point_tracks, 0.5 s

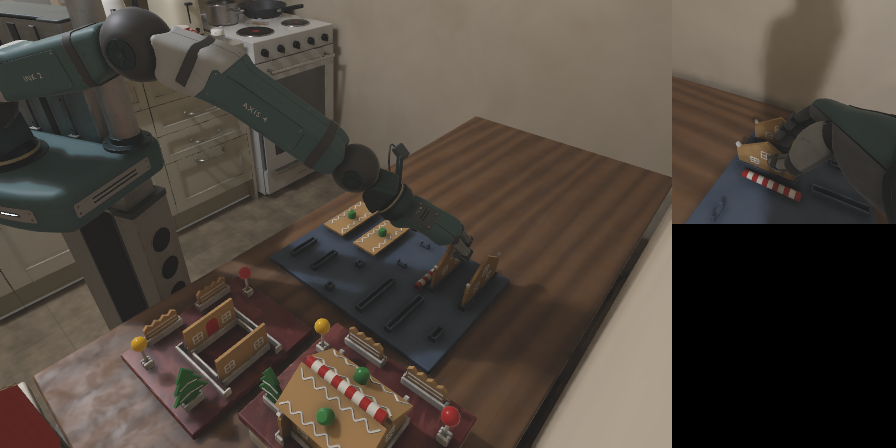R 204 38 764, 41 44 80, 71 40 -58, 24, tips 15 27 124, 24 66 125, 6 66 125. Base. Camera 1456, 0 -79 -61
0: (433.4, 213.1, 0.668)
1: (438.1, 238.8, 0.777)
2: (459.2, 249.1, 0.751)
3: (0.015, 0.027, 0.124)
4: (0.024, 0.066, 0.125)
5: (0.006, 0.066, 0.125)
base: (0.000, 0.000, 0.000)

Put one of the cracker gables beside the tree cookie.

0: (430.9, 225.9, 0.684)
1: (435.9, 249.2, 0.792)
2: (456.6, 259.8, 0.767)
4: (0.023, 0.066, 0.125)
